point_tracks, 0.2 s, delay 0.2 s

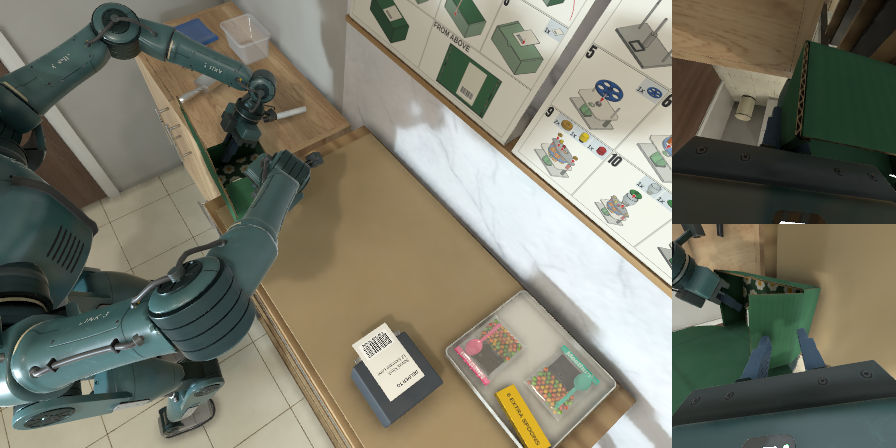R -151 -70 850, -34 7 94, 67 71 20, 38. L -283 -175 1015, -55 67 49, 50 74 -45, 9. Base. Camera 815, 2 -53 -85
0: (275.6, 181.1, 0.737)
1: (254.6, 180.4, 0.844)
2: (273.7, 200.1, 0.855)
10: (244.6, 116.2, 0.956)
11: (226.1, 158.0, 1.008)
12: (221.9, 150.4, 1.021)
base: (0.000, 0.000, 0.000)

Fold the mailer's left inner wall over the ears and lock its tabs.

0: (274.1, 182.1, 0.761)
1: (252.3, 180.0, 0.869)
2: (267.7, 213.6, 0.869)
10: (244.7, 116.6, 0.955)
11: (225.4, 156.9, 1.010)
12: (222.5, 151.7, 1.019)
